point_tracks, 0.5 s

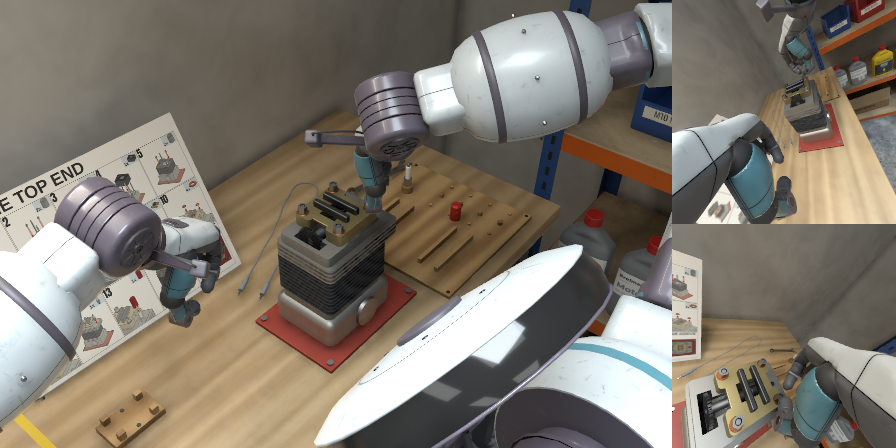R 56 -39 1173, 1 77 64, 5 -64 77, 3, tips 24 41 133, 27 76 135, 9 54 92. L -184 103 1027, 1 76 65, -27 62 -73, 12, tips 24 -35 134, 26 -81 136, 9 -54 93. Base. Camera 1786, -1 -76 -65
0: (373.0, 131.3, 1.096)
1: (371.6, 202.4, 1.164)
2: (371.8, 193.0, 1.182)
3: (0.024, 0.041, 0.133)
4: (0.027, 0.076, 0.135)
5: (0.009, 0.054, 0.092)
10: (185.5, 232.5, 0.949)
11: (192.6, 308.7, 1.015)
12: (202.3, 292.0, 1.038)
13: (0.024, -0.035, 0.134)
14: (0.026, -0.081, 0.136)
15: (0.009, -0.054, 0.093)
base: (0.000, 0.000, 0.000)

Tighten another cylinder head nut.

0: (372.7, 130.2, 1.098)
1: (374.0, 201.1, 1.166)
2: (368.6, 192.3, 1.183)
4: (0.026, 0.076, 0.135)
5: (0.009, 0.055, 0.092)
10: (185.4, 232.6, 0.949)
11: (192.5, 308.9, 1.015)
12: (202.2, 292.1, 1.038)
13: (0.024, -0.034, 0.134)
